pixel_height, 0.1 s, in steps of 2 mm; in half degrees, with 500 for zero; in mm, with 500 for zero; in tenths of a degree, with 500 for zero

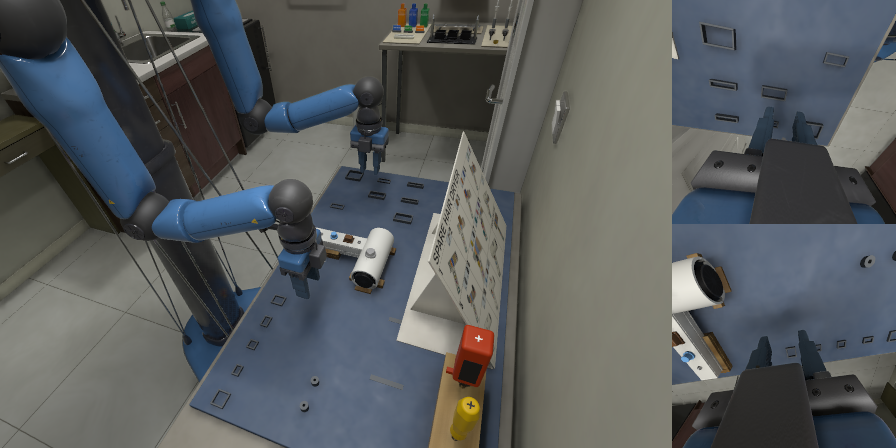R -107 613 489, 0 100 0, -37 0 -93, 40. L 51 613 900, 0 100 0, -93 0 37, 30. Base. Camera 1566, -5 68 74, 100 8 0

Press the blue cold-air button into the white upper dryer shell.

done
